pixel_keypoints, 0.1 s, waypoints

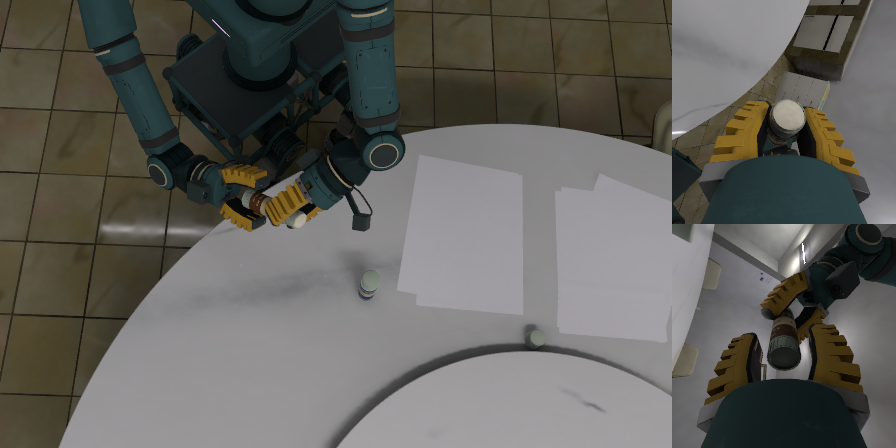R -130 -37 1100, 82 34 -45, 13 -89 -45, 51. L -83 -13 1073, -76 57 33, -45 -9 -89, 28. Camera 1277, 3 -33 -95

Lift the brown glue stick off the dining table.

R374435495434484506420454483 L504420500444485509452487490
